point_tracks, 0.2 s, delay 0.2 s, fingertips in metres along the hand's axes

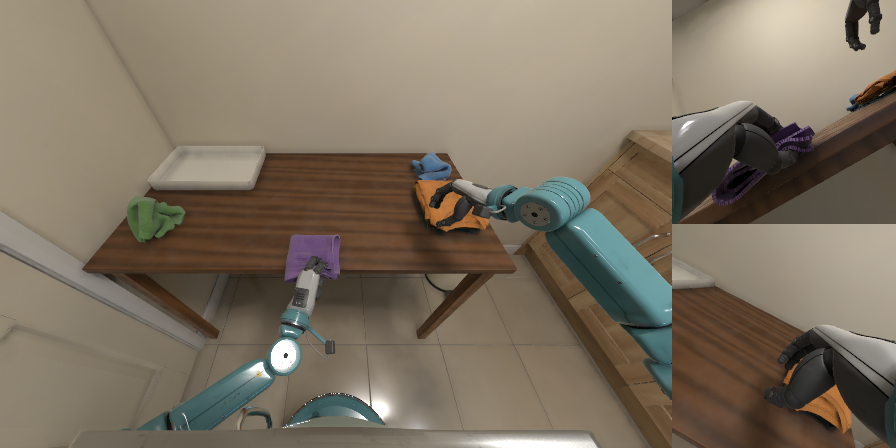R 254 -27 557, -34 49 80, 0 -85 52, 41, tips 15 19 124, 21 75 125, 4 75 125. L -36 125 608, 30 -23 93, 1 97 24, 7, tips 16 -37 124, 22 -59 125, 4 -61 126. Base. Head 0 49. Camera 1353, 0 -66 -75
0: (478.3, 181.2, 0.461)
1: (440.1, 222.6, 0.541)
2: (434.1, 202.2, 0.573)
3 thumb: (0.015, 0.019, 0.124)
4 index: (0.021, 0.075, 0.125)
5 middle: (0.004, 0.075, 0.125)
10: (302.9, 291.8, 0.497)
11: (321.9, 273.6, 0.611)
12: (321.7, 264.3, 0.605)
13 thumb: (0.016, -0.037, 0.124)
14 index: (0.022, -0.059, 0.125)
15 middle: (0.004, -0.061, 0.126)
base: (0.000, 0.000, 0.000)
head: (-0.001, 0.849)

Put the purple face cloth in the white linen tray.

0: (478.3, 181.1, 0.461)
1: (440.1, 222.5, 0.542)
2: (434.1, 202.1, 0.573)
3 thumb: (0.015, 0.018, 0.124)
10: (302.7, 289.5, 0.495)
11: (321.9, 271.2, 0.608)
12: (321.7, 264.3, 0.604)
13 thumb: (0.018, -0.054, 0.117)
14 index: (0.021, -0.047, 0.121)
15 middle: (0.004, -0.053, 0.122)
head: (0.001, 0.850)
